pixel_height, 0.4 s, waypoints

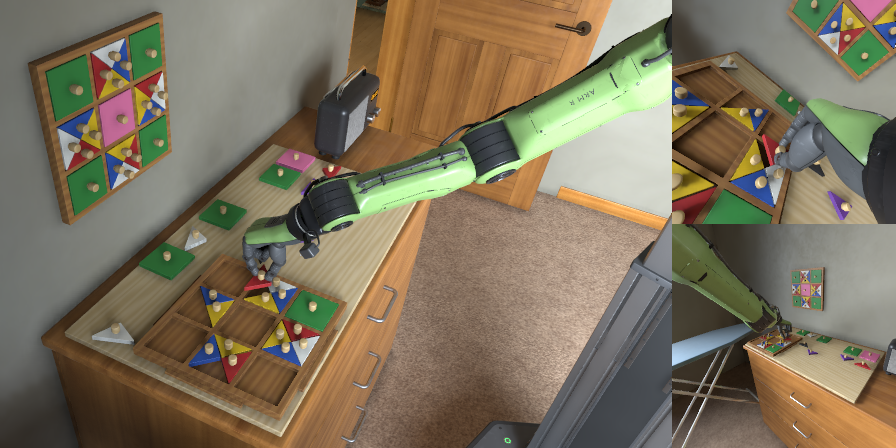R -51 732 782, -3 100 5, -93 -5 36, 3, tips 15 34 124, 16 60 126, 7 44 72, -10 40 64. Base. Camera 802, 7 61 79, 99 -11 0

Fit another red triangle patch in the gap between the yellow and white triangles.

R261273066500499500497t500503499i500497499m500500500r500500500 B500500500
